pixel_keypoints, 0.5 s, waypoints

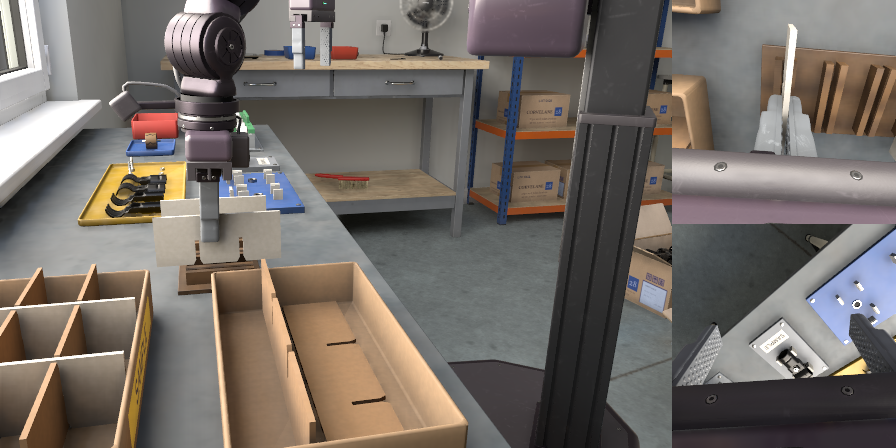R -45 -320 1176, -1 95 32, -39 29 -87, 110. L -148 7 701, -5 95 31, -22 -31 92, 3. Base. Camera 298, 1 -95 -31

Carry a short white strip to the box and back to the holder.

R476159500490254500462259500 L373377509375523504375531510 B500500500
